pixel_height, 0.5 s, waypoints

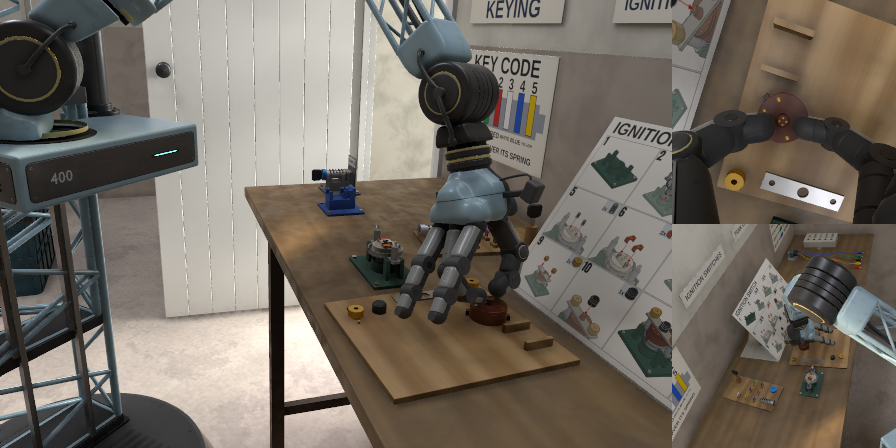R 218 337 681, 19 94 -27, -82 0 -58, 14, tips 0 -20 158, 30 124 157, 0 18 160, -30 125 156. Camera 376, 1 33 94, 100 -3 0

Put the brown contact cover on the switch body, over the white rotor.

R487296038500500500490t500505500i500500500m500496500r500500500
